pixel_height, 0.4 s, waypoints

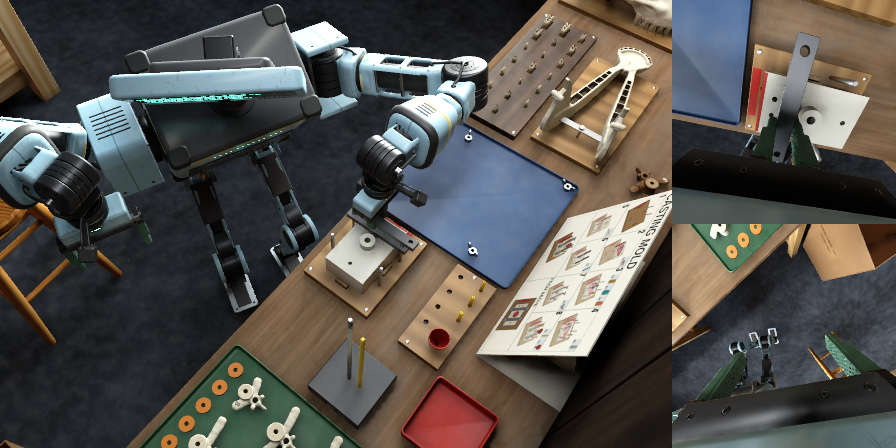R -411 922 510, 0 100 0, -89 0 -45, 110. L 71 1075 666, 0 100 1, -63 1 -78, 21. Base. Camera 1201, -1 85 52, 100 1 0

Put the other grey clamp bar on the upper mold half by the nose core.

R113249279500500500500 L349237123500500501479 B500500500
